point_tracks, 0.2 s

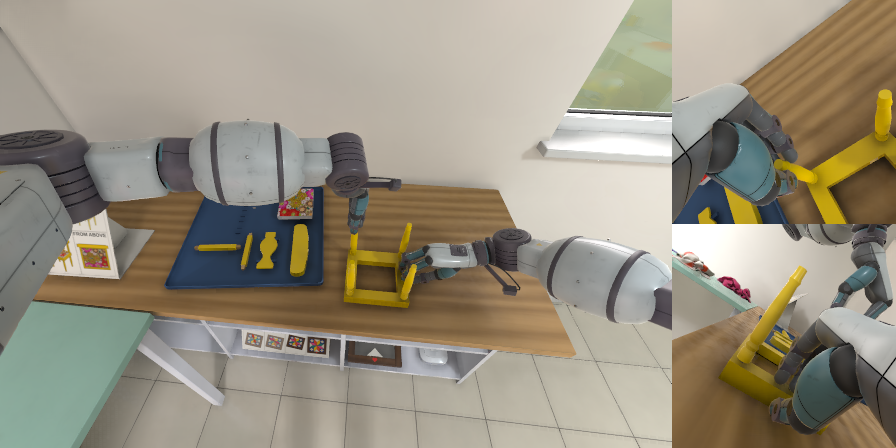R 208 144 766, -56 53 63, -82 -45 -36, 18, tips 21 38 153, 30 77 154, 6 77 154. L 50 0 739, -2 81 59, -15 58 -80, 9, tips 21 -43 153, 34 -72 155, 9 -72 155. Base. Head 6 46. Camera 686, 0 -70 -72
0: (446.3, 255.3, 0.690)
1: (415.7, 277.9, 0.773)
2: (405.5, 272.6, 0.759)
3: (0.021, 0.038, 0.153)
4: (0.030, 0.077, 0.154)
5: (0.006, 0.077, 0.154)
10: (357.0, 182.5, 0.668)
11: (353.4, 226.2, 0.727)
12: (354.5, 219.9, 0.750)
13: (0.021, -0.043, 0.153)
14: (0.034, -0.072, 0.155)
15: (0.009, -0.072, 0.155)
base: (0.000, 0.000, 0.000)
head: (0.105, 0.803)

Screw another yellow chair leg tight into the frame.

0: (445.6, 256.8, 0.695)
1: (415.3, 279.4, 0.777)
2: (405.9, 274.6, 0.765)
3: (0.021, 0.039, 0.153)
5: (0.006, 0.070, 0.152)
10: (354.4, 183.1, 0.668)
11: (356.6, 225.6, 0.731)
12: (353.2, 220.7, 0.749)
13: (0.021, -0.047, 0.153)
14: (0.034, -0.071, 0.154)
15: (0.009, -0.070, 0.155)
